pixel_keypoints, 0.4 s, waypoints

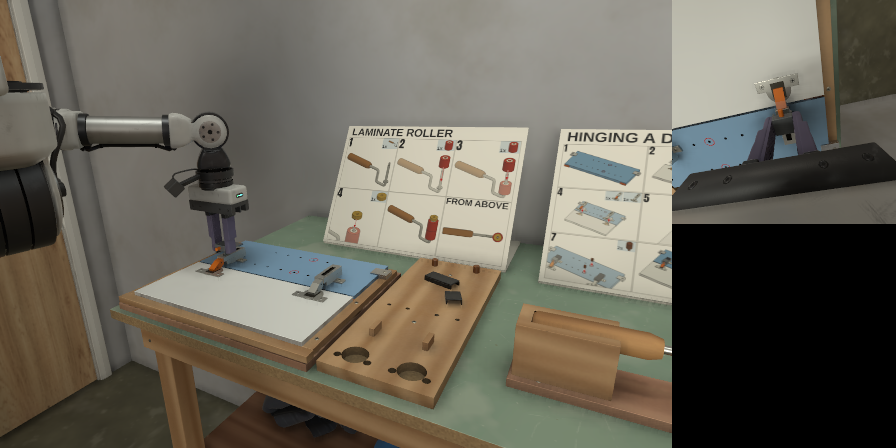R -222 42 864, 4 95 30, -86 -12 50, 25. Base. Camera 344, -4 -95 -30

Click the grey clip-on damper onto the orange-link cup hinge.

R380446503392535510385533496 B500500500
